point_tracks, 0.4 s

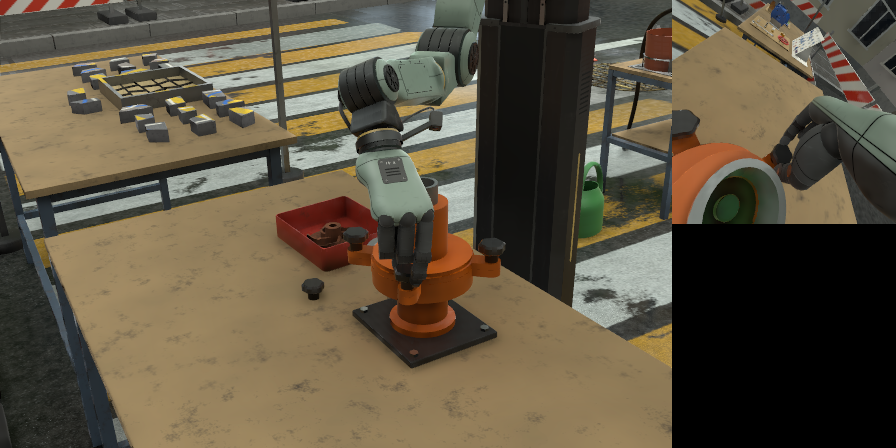R 102 60 1071, 5 91 41, 21 39 -90, 18, tips 12 30 148, 21 81 150, 8 54 75, -13 52 68. Base. Camera 1440, -5 -91 -41
0: (406.9, 186.4, 1.022)
1: (404.2, 260.2, 1.088)
2: (412.2, 272.2, 1.054)
3: (0.012, 0.030, 0.148)
4: (0.021, 0.081, 0.150)
5: (0.008, 0.054, 0.075)
6: (-0.013, 0.052, 0.068)
base: (0.000, 0.000, 0.000)

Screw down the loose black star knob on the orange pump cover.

0: (406.4, 187.0, 1.023)
1: (403.8, 260.5, 1.089)
2: (411.5, 272.9, 1.054)
3: (0.012, 0.029, 0.148)
